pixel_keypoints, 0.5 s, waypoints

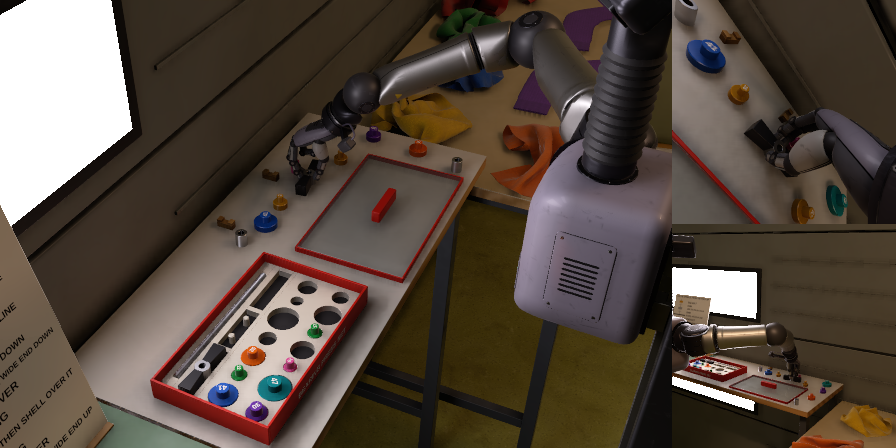R -49 -93 1573, 0 79 61, -95 -20 25, 15, tips 13 26 104, 20 52 105, 5 54 105, -9 34 54. Base. Camera 914, 0 -79 -61

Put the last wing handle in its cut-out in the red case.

R465323447471414451460411449t501510497i499495498m500494498r500500497 B500500500
